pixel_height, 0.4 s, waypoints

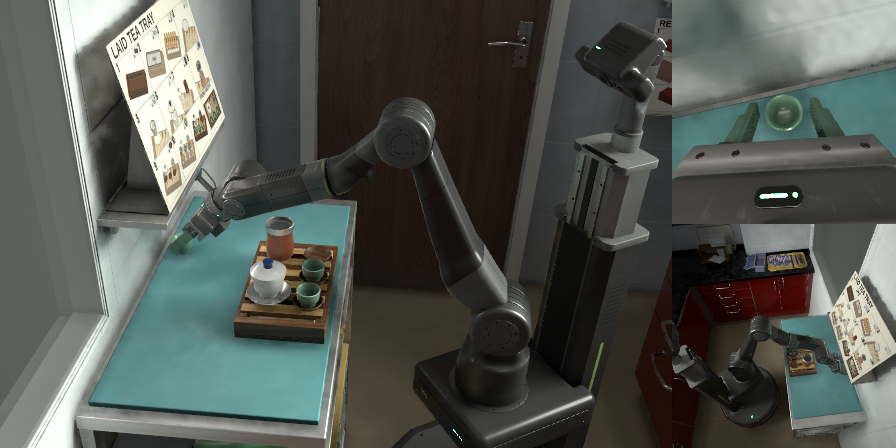R -315 881 1365, -68 72 17, 24 0 97, 64. Base. Camera 927, 1 52 85, 100 -2 0

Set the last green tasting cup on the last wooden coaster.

R181239041
